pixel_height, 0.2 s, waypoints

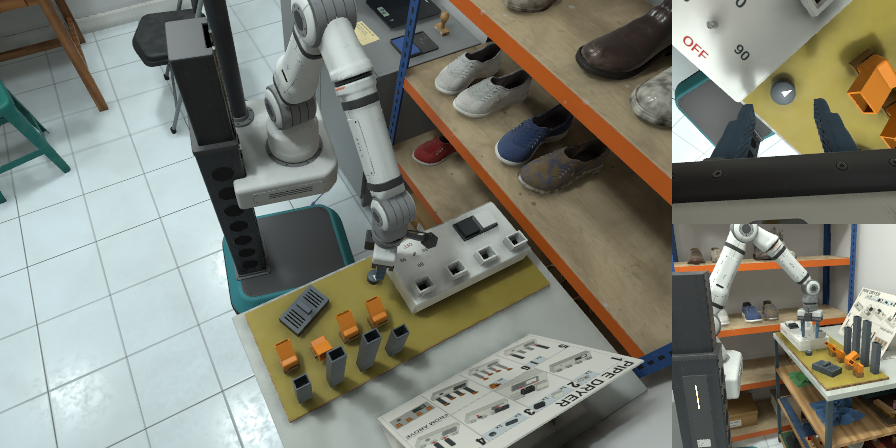R 126 935 487, 1 100 1, -17 1 -99, 55. Base. Camera 1044, 2 84 53, 100 -2 0

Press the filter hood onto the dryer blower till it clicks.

R361271104500516501500 B500500500
